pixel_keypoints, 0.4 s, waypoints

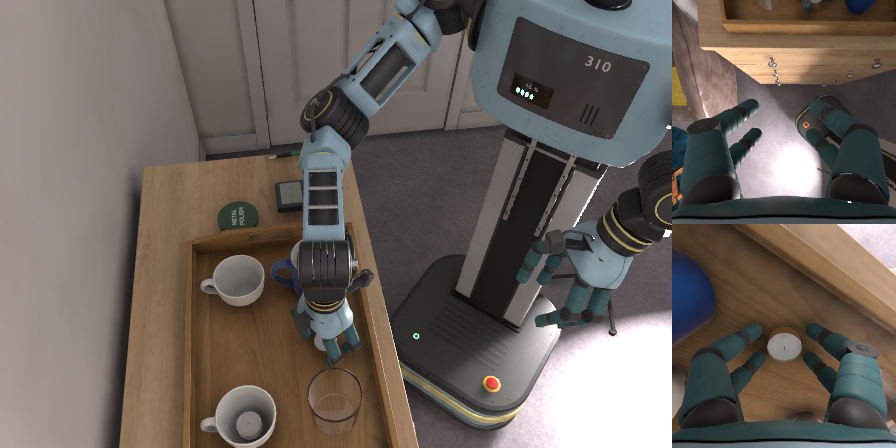R -17 191 926, 0 62 79, 62 62 -48, 45, tips 19 -31 131, 19 31 131, -19 31 131, -19 -30 131. L 283 100 755, -38 62 69, -15 -77 61, 51, tips 19 34 131, 19 -34 131, -19 -34 131, -19 34 131. Camera 873, 0 -62 -78

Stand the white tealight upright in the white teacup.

R488615500481656494497684506t500512500i500488500m500488500r500512500 L769530500697574502717644498t500500500i500500500m500500500r500500500
